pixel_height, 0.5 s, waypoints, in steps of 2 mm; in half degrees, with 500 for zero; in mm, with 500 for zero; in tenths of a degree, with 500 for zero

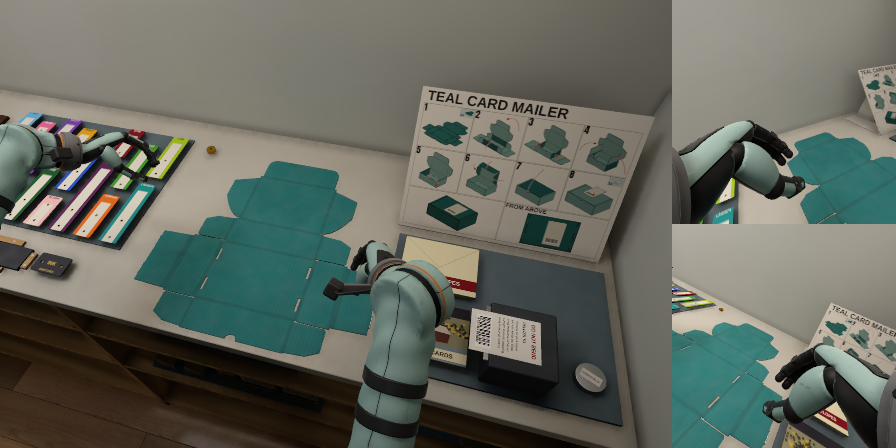R 17 582 351, -40 91 14, 25 -4 97, 26, tips 13 19 105, 18 58 106, 3 58 106. L -367 567 584, 64 76 -10, -27 10 -96, 26, tips 13 -19 105, 18 -58 106, 3 -57 106. Base. Camera 1617, -2 79 62, 100 2 0

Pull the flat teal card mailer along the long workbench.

R362211525513499527481t500513498i500489498m500492499 L147167525501500500485t500491500i500507499m500506500 B500500500
